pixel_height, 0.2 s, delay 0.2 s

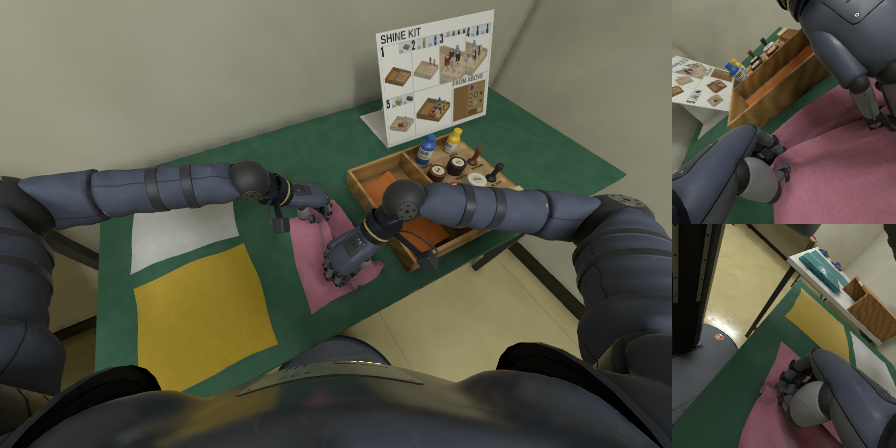R 27 512 188, -1 100 0, -89 -1 -45, 0, tips 17 50 117, 21 60 124, 4 60 123, -13 61 121, -28 63 109. L -51 513 337, 4 100 2, -89 4 -46, 0, tips 17 -52 116, 21 -62 124, 4 -60 123, -13 -62 122, -28 -64 109. Base. Head -3 57. Camera 526, 0 84 54, 100 0 0

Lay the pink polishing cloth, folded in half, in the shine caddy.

R347276013500500501500t500505499i499487497m500496500r500496500l500496500 L314220012500500500500t501491496i499515495m501506499r500505500l500504500 B500500500 E499499
